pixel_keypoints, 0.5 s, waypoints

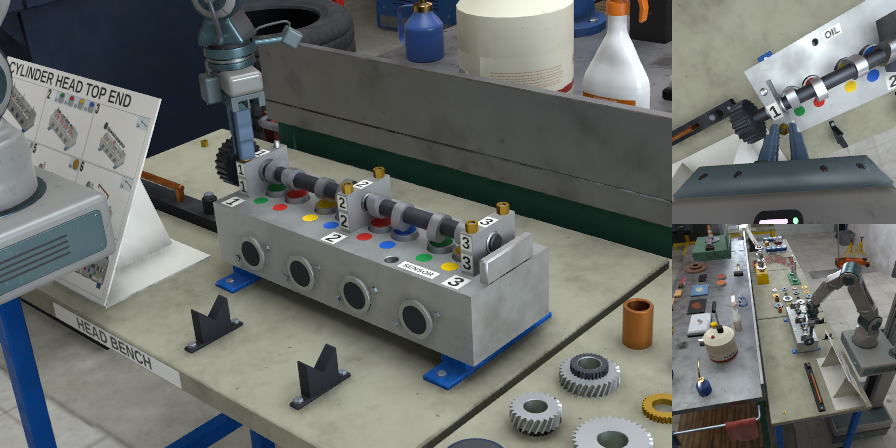R -128 -106 1474, 9 90 43, 39 36 -85, 13. Base. Camera 712, -9 -90 -43

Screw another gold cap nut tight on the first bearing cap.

R396262500402379502414392498 B500500500
